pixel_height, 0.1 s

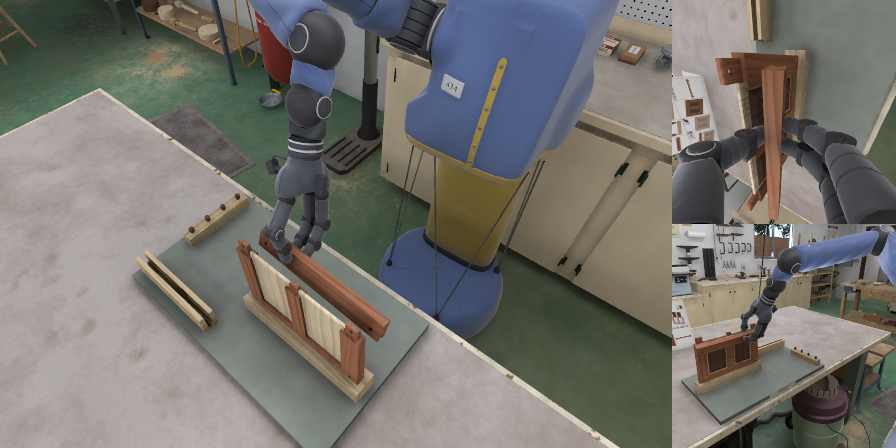R -91 648 483, -13 88 -46, 62 43 65, 14, tips 0 -31 175, 15 6 178, -15 6 176. Base. Camera 890, -2 77 64, 100 3 0

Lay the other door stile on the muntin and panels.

R285232296514498487486t500521493i500479489m500485493 B500500500
